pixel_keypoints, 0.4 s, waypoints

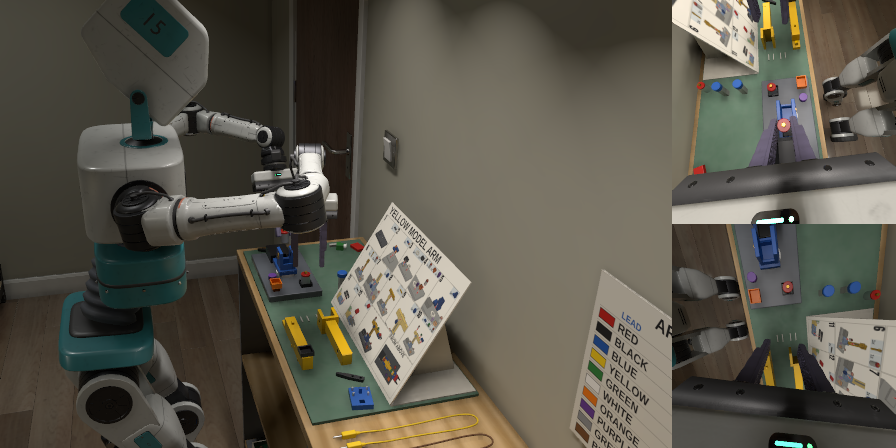R -65 88 1655, -2 91 40, 100 1 3, 50. L -139 21 1861, 15 99 -7, -94 12 -31, 23. Base. Camera 1706, 3 -91 -40

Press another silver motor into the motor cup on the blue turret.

R472484500 L441463509440528510451527507 B500500500
